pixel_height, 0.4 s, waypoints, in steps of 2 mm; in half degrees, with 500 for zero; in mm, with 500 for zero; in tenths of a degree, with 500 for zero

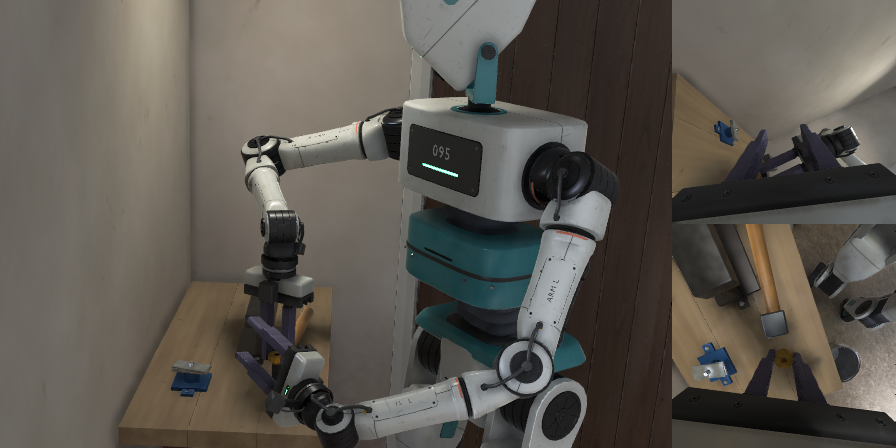R -85 715 1542, 0 100 -1, 86 0 -51, 33. L -123 623 1399, -59 -20 78, 28 -96 -3, 60. Base. Camera 1533, 1 28 96, 100 -4 0

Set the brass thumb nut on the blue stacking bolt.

R241327434500500500491 L250339455500500500500 B500500500
